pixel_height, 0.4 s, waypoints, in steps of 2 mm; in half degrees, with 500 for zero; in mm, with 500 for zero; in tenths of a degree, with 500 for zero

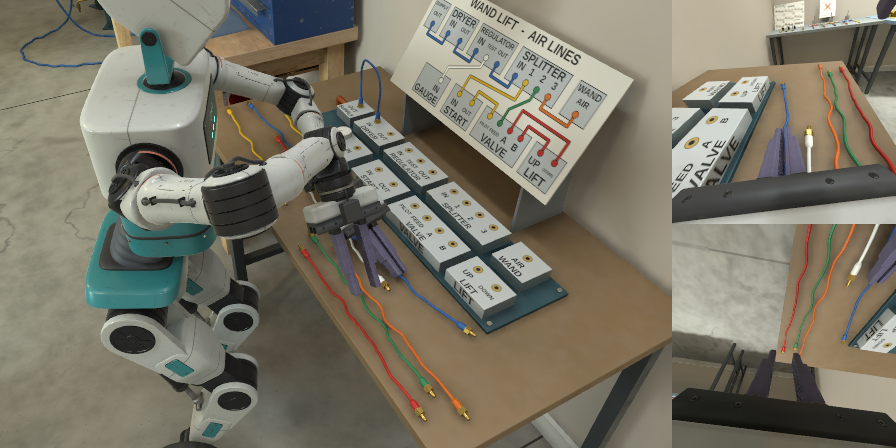R 55 815 751, 28 82 -49, 87 0 49, 30. L 140 965 931, 58 51 -64, -74 0 -67, 5. Base. Camera 1783, 0 67 75, 100 0 0

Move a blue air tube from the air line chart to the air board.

R363283484 L404274409500506499495 B500500500
